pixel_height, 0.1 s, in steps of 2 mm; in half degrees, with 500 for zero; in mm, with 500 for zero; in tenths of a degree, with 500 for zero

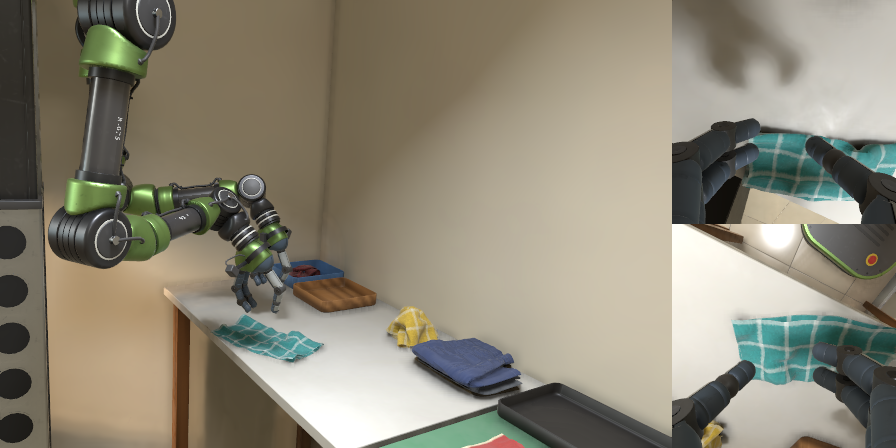R -137 458 1290, 18 98 12, -88 11 46, 48, tips 0 -33 145, 12 32 146, -12 32 147. L -140 465 1494, 0 100 0, 85 0 -53, 38, tips 0 27 145, 12 -28 146, -12 -28 146. Base. Camera 1376, 1 20 98, 100 -6 0

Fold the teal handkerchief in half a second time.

R261304459500500500501t500500500i500500500m500500500 L271290448500503501491t500497499i500504500m500504500 B500500500
